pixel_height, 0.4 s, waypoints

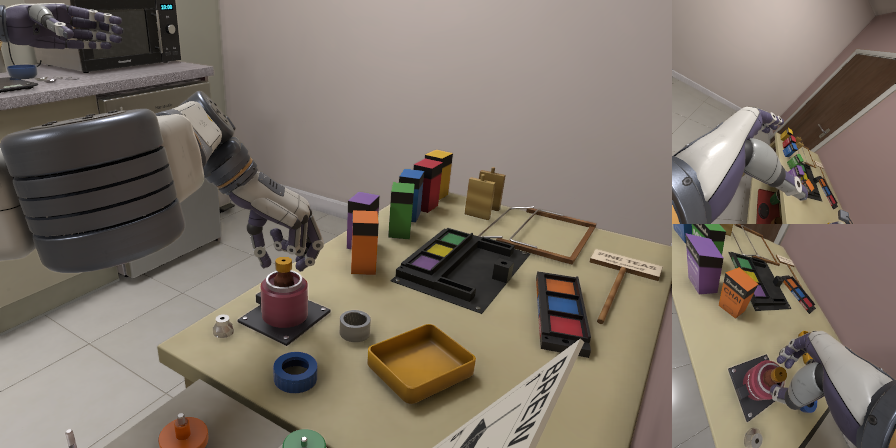R -69 369 678, 0 100 1, 100 0 5, 34, tips 14 22 124, 24 71 126, 6 72 125, -9 40 66, -22 39 59. L -416 85 969, 93 17 -31, -32 6 -94, 96, tips 15 12 123, 21 -106 124, 4 -106 125, -13 -107 122, -28 -104 102. Camera 471, 1 42 91, 100 -2 0

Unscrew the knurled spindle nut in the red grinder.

R283258101499606500490t501505500i500494500m501495500r500500500l500500500 L091027386
